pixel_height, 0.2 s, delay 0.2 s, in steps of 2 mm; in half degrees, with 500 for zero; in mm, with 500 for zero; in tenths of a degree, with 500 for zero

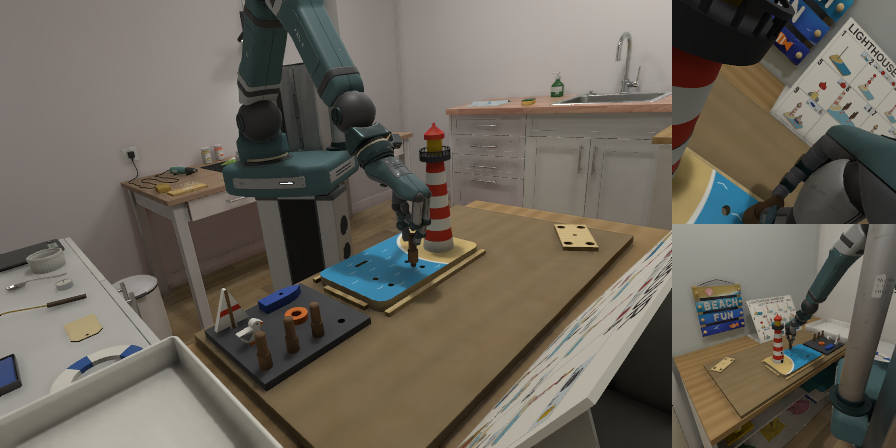R 98 274 658, 0 100 0, 55 0 -83, 1, tips 15 35 124, 16 59 125, 7 44 63. Base. Camera 1239, -4 34 94, 99 12 0

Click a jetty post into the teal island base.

R418233480501496499499t501512496i502489496m500501499 B500500500
